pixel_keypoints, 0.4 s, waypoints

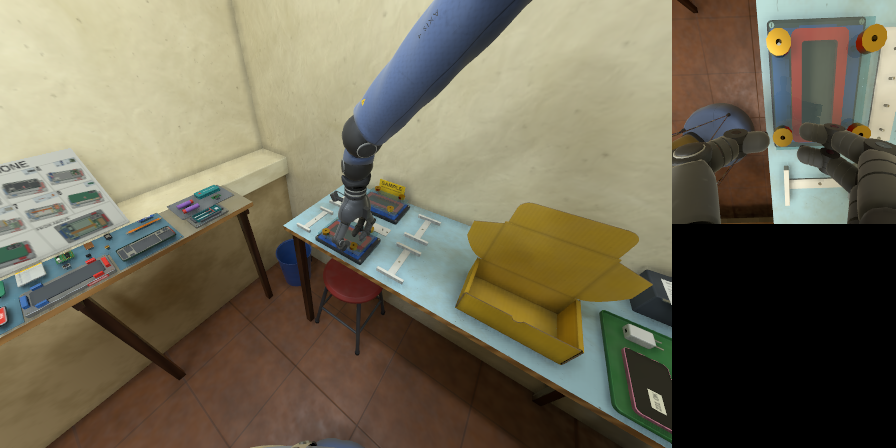R 54 56 724, 1 77 64, 69 -47 55, 33, tips 0 -28 159, 15 26 160, -15 27 160. Base. Camera 579, 0 -77 -64

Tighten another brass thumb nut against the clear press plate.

R518490515514540513518526515t500505500i500495500m500495500 B500500500
